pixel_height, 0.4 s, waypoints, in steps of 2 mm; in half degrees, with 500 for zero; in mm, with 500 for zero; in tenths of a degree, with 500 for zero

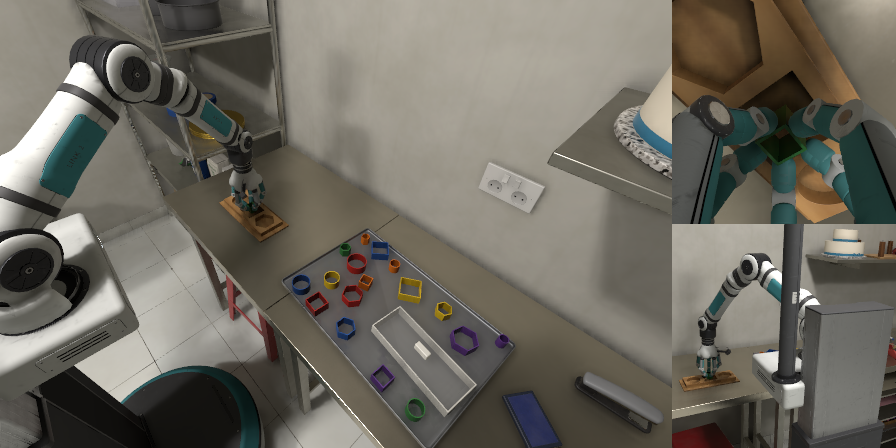R -281 746 875, 0 100 0, -69 0 72, 25, tips 0 -21 146, 19 -6 146, 12 16 146, -12 16 146, -19 -6 146. Base. Camera 1595, 2 69 72, 100 -3 0

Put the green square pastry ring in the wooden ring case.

R250205419500501501485t500505498i494500497m500497499r499497499l505501498
